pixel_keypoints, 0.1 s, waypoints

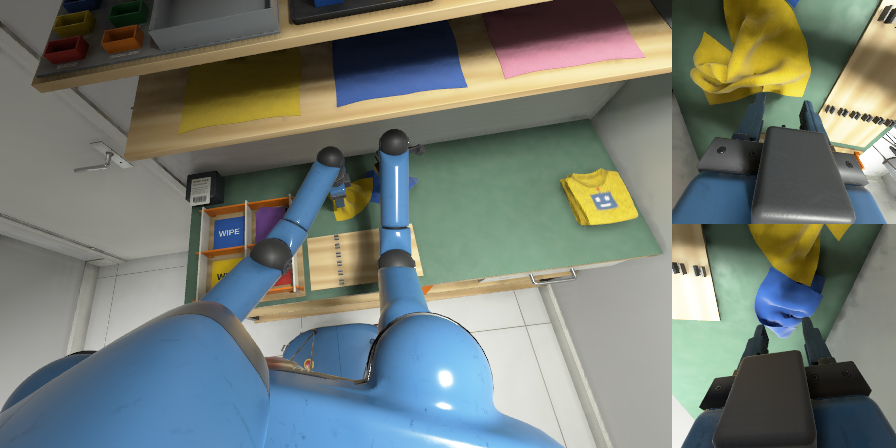R 169 -159 1013, 9 21 97, -45 -86 23, 50. L 10 -94 1064, 11 38 92, 18 90 -39, 50. Base. Camera 1044, -11 -38 -92

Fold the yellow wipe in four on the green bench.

R553412530 L499439528 B500501500
